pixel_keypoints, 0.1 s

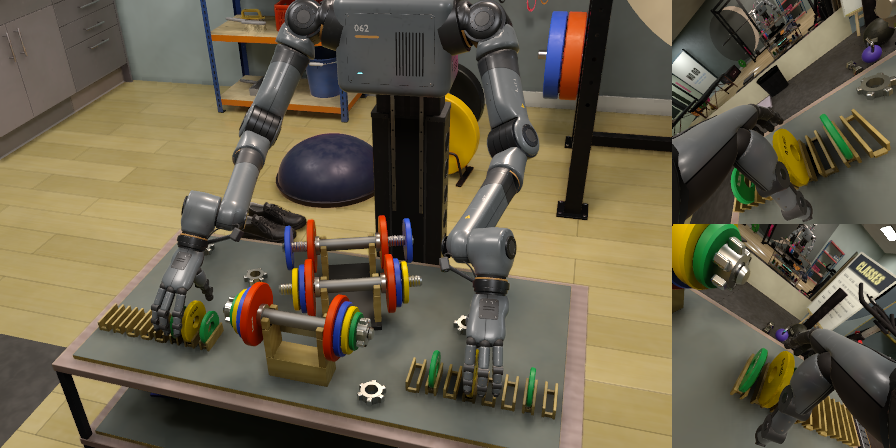R -306 189 1446, 5 89 46, -43 43 -79, 96, tips 17 -20 118, 30 113 120, 6 114 121, -19 114 117. L 259 261 1265, 4 88 47, 20 -47 86, 96, tips 17 20 118, 30 -113 119, 6 -114 121, -19 -114 117. Base. Camera 1727, -6 -85 -53

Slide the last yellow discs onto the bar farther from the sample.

R348562501t500511505i499490505m500490504r501489504 L642633502t500490505i499508505m500510504r501509504 B500500500
